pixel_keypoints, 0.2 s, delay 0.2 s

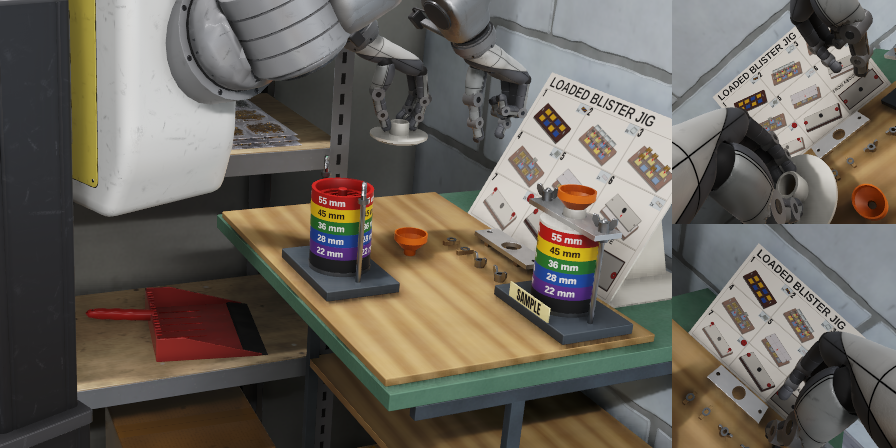R 234 -143 1705, -7 94 34, 84 -13 53, 14, tips 15 30 135, 16 72 135, 7 47 80, -11 44 72. L 104 -167 1811, 1 93 38, -94 14 -31, 24, tips 15 -28 134, 25 -69 136, 7 -68 136, -11 -62 131. Base. Camera 685, 6 -94 -34

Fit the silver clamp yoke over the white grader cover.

R686241539670354541686352537t500500499i500500500m500500500r500500500 L535237450525353452543351447t501478494i498514496m499508497 B500500500
